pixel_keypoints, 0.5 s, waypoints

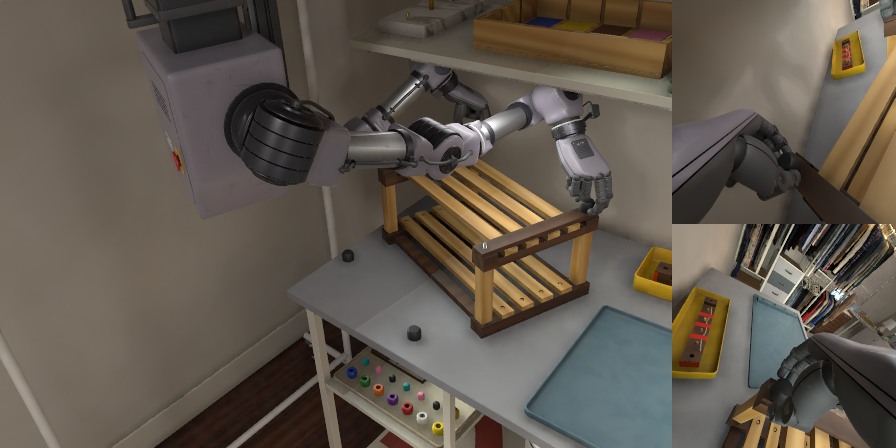R 507 -44 1263, 11 84 54, 31 48 -82, 36, tips 15 21 124, 23 72 125, 5 72 125, -11 40 66, -27 38 60. L 341 -225 1579, 11 83 54, -99 9 6, 20, tips 20 -31 124, 22 -68 125, 5 -63 125, -12 -41 58, -27 -38 53. Base. Camera 924, -11 -84 -54

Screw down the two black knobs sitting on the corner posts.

R756386500739456502759477498t500499500i500502500m500502500r500500500l500500500 L634298499623367499644365499t499509500i501493500m500491501r500501502l500501503 B499500500
